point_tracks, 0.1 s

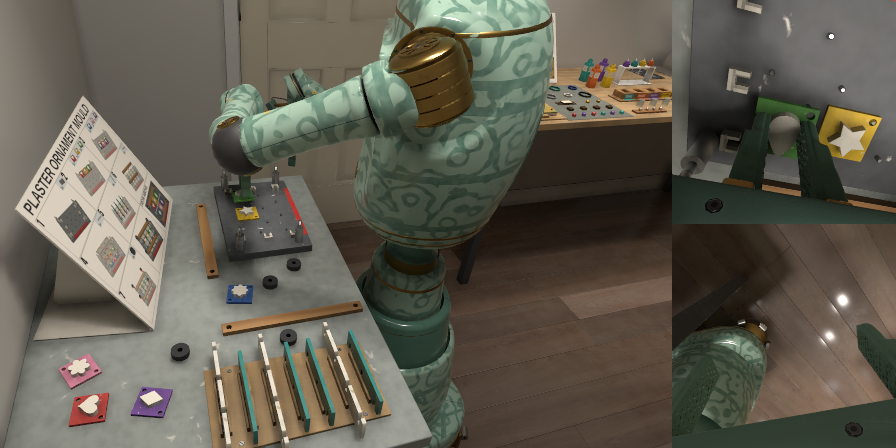R -120 -214 1479, -8 81 58, 14 -56 82, 110. L -217 -83 1169, -8 81 57, 31 57 -76, 23. Base. Camera 679, 8 -81 -58
0: (296.7, 114.2, 1.410)
1: (290.5, 161.8, 1.426)
2: (299.4, 142.5, 1.532)
10: (242.3, 142.0, 1.100)
11: (245.3, 192.6, 1.153)
12: (242.3, 183.4, 1.186)
base: (0.000, 0.000, 0.000)

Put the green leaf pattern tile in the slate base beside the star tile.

0: (296.7, 114.3, 1.410)
1: (290.5, 161.8, 1.427)
2: (299.4, 142.5, 1.533)
10: (242.2, 142.5, 1.100)
11: (244.4, 190.6, 1.162)
12: (243.0, 186.3, 1.177)
